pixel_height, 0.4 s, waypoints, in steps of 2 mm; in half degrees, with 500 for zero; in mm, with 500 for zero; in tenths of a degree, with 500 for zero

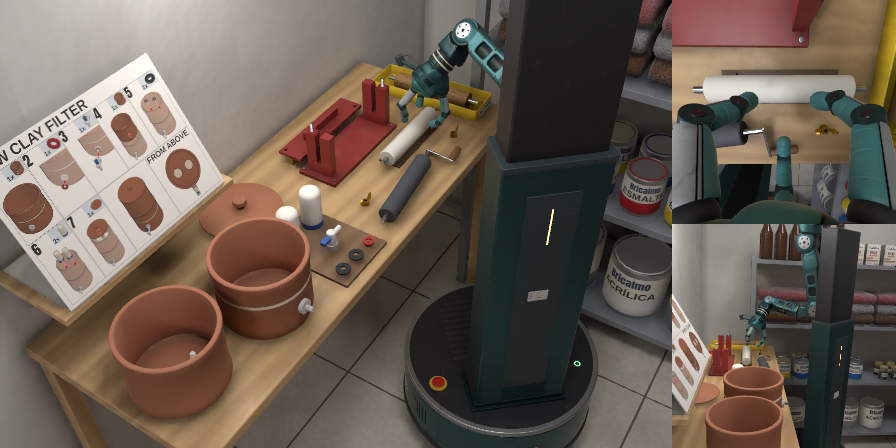R 145 1142 1614, -21 96 16, 89 12 44, 65, tips 0 -40 153, 35 20 153, -35 20 153. Base. Camera 2021, -4 68 73, 100 6 0

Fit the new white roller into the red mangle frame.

R418115439498499499499t500500500i500500500m500500500 B500500500
